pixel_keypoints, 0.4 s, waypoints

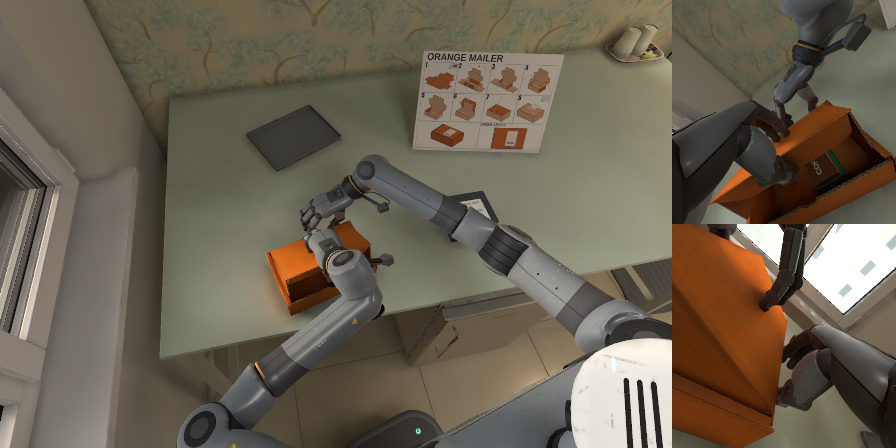R -40 13 1040, -26 61 75, -90 14 -42, 39, tips 17 19 123, 26 75 125, 6 75 125, -15 75 121. L -19 75 923, -9 41 91, 44 84 -33, 47, tips 16 -17 124, 26 -79 125, 6 -81 125, -15 -77 121. Base. Camera 1938, 2 -55 -84

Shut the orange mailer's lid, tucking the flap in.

R495463500495503502473509499t500501500i500499500m500500500r500500500 L496520501499570497486531502t500505500i501494499m500493500r499493500 B500500500
